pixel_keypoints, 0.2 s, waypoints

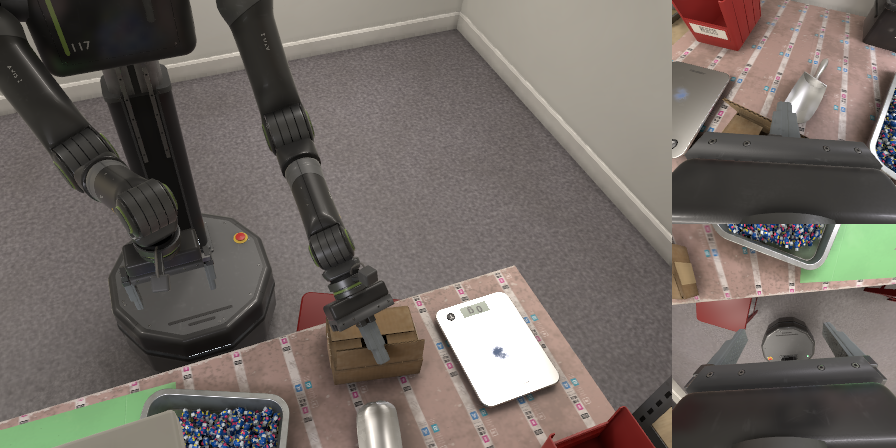R -268 112 974, -2 65 76, -94 25 -23, 110. L 79 231 1021, 41 91 -2, -86 38 -34, 0. Camera 1044, 2 -65 -76

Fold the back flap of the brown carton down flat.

R325534500378584500300615500 L514589518536685517547676519
